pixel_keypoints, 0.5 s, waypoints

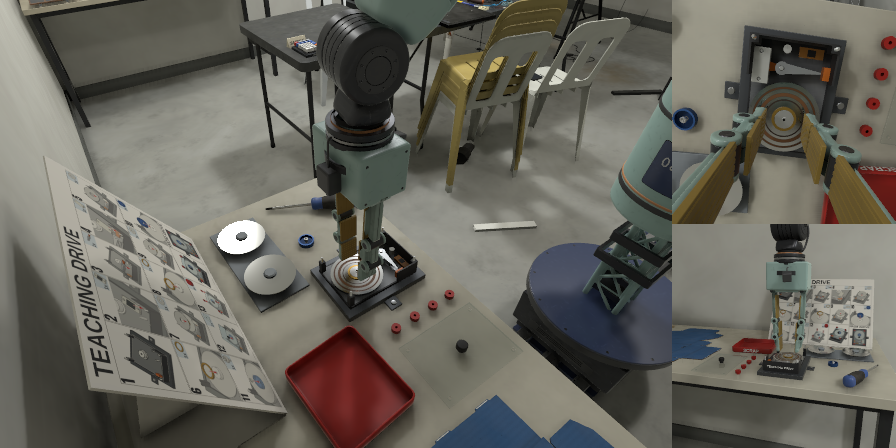R 36 56 688, 2 73 68, 55 56 -62, 44. Base. Camera 1360, -3 -73 -68

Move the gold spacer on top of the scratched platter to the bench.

R520483527510543523530576524 B500500500
